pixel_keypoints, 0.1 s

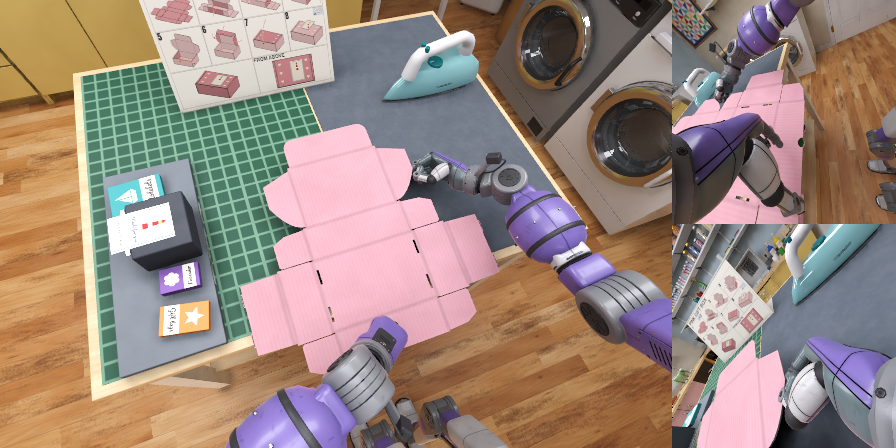R 158 -114 815, -96 26 8, -12 -69 71, 0, tips 22 44 81, 17 48 125, 6 44 75, -10 40 66. L 76 240 647, -14 51 85, -61 63 -48, 53, tips 15 0 124, 15 -93 126, 6 -44 74, -10 -40 66. Base. Camera 719, 6 -44 -90

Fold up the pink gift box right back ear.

R618404500568429500566422500t500500500i500500500m500500500r500500500 L561652474525691486551643485t500500500i500500500m500500500r500500500 B500500500
